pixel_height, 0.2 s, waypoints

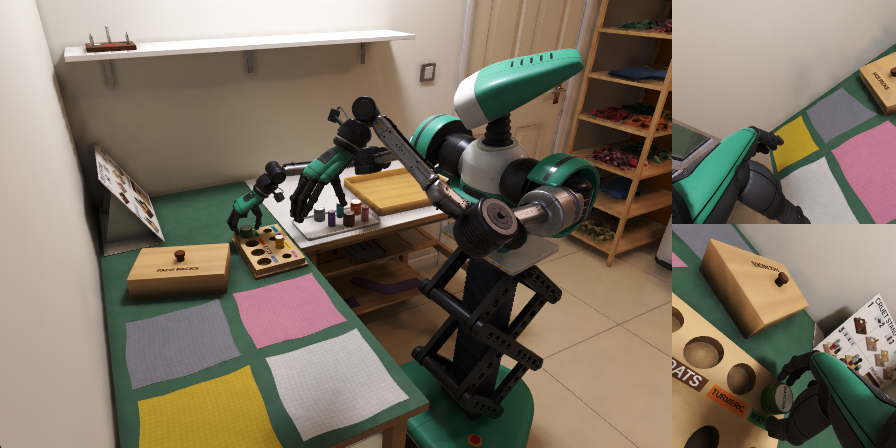R -303 752 1390, -9 98 18, -92 -1 -40, 52, tips 15 14 124, 24 80 126, 6 80 125, -10 40 66, -22 39 59. L -35 439 905, 0 100 0, 86 0 50, 96, tips 15 12 123, 21 -106 124, 4 -106 125, -13 -107 122, -28 -104 102. Base. Camera 815, 0 47 88, 100 0 0

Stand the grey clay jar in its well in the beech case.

R245220091500500500501t500500500i500500500m500500500r500500500l500500500 L319206375 B500500500
